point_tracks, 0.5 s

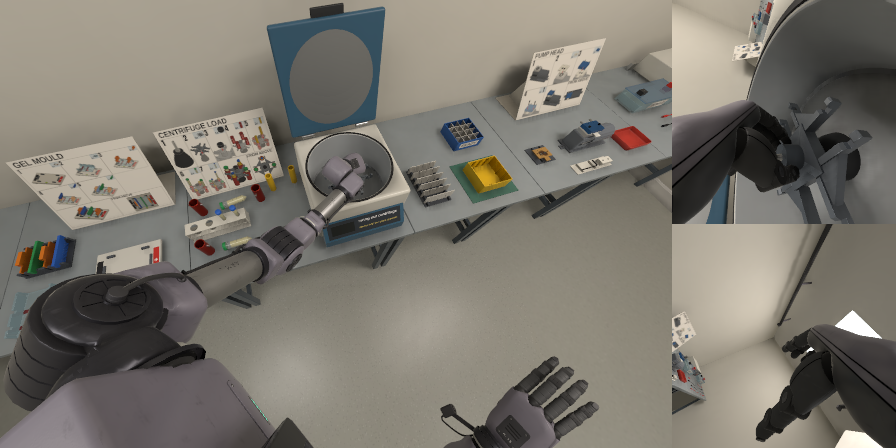R 394 304 450, 90 -21 37, 0 -86 -51, 96, tips 15 -12 123, 26 105 124, 5 106 125, -16 106 122, -40 102 103. L 54 -206 950, -24 -7 97, -90 40 -19, 29, tips 15 -24 125, 22 -68 125, 5 -68 126, -12 -43 55, -28 -40 51. Base. Camera 930, 0 -43 -90
0: (502.6, 416.9, 0.405)
1: (530.6, 399.1, 0.479)
2: (558.3, 367.2, 0.420)
3: (0.015, -0.012, 0.123)
4: (0.026, 0.105, 0.124)
5: (0.005, 0.106, 0.125)
6: (-0.016, 0.106, 0.122)
7: (-0.040, 0.102, 0.103)
10: (358.7, 166.5, 0.834)
11: (343.1, 173.5, 0.946)
12: (354.0, 169.1, 0.955)
13: (0.015, -0.024, 0.125)
14: (0.022, -0.068, 0.125)
15: (0.005, -0.068, 0.126)
16: (-0.012, -0.043, 0.055)
17: (-0.028, -0.040, 0.051)
base: (0.000, 0.000, 0.000)

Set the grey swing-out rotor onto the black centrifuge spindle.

0: (502.4, 416.4, 0.406)
1: (530.4, 398.7, 0.480)
2: (558.1, 366.8, 0.421)
10: (358.4, 166.2, 0.834)
11: (341.3, 173.8, 0.944)
12: (355.2, 168.2, 0.956)
13: (0.015, -0.017, 0.124)
14: (0.024, -0.078, 0.124)
15: (0.005, -0.075, 0.125)
16: (-0.012, -0.041, 0.060)
17: (-0.028, -0.039, 0.055)
